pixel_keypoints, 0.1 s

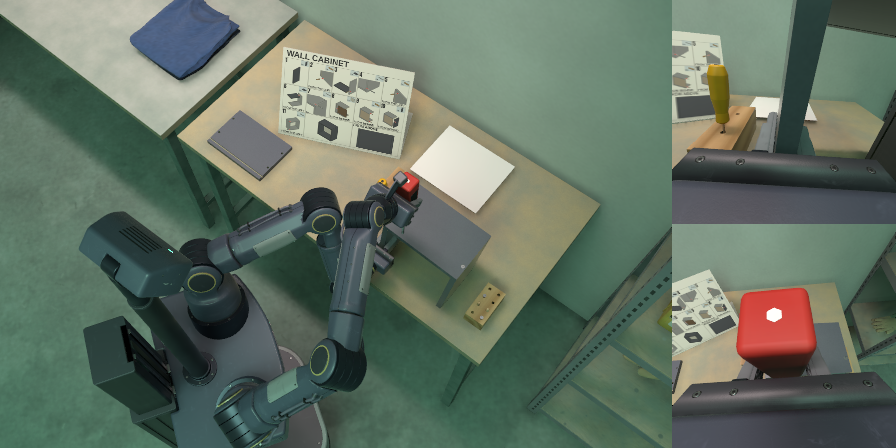R 173 -64 1629, 51 -22 83, 76 56 -33, 42. L 169 22 1978, 64 -70 32, 77 57 -29, 17. Base. Camera 1924, -4 -45 -89

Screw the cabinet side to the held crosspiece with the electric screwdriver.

R543444507555421507572436510 L531557506559516507554510504 B500500500
